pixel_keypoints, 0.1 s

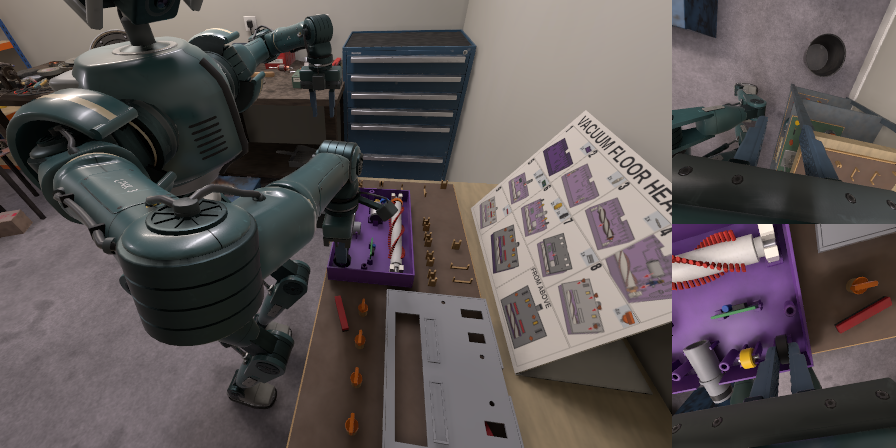R 13 59 607, 4 75 66, -15 66 -74, 13. L -37 -333 894, 4 74 67, 99 7 -13, 40. Base. Camera 507, -4 -75 -66

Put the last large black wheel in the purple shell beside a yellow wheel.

R504472500506536496504549504 B500500500
